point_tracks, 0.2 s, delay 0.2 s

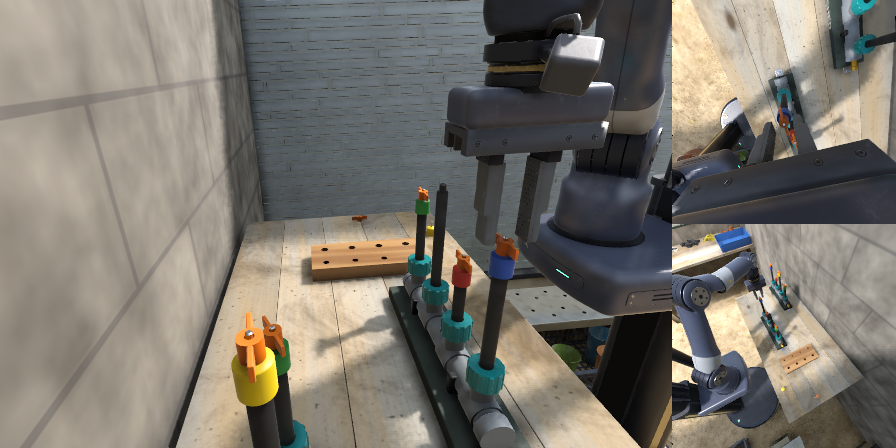R 154 3 337, 4 92 39, -99 8 -7, 28. Base. Camera 401, -4 -92 -39
0: (527.0, 85.2, 0.290)
1: (531.2, 224.8, 0.339)
2: (480.3, 228.9, 0.336)
base: (0.000, 0.000, 0.000)

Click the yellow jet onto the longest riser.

0: (527.3, 54.3, 0.334)
1: (534.9, 181.6, 0.383)
2: (481.9, 185.3, 0.379)
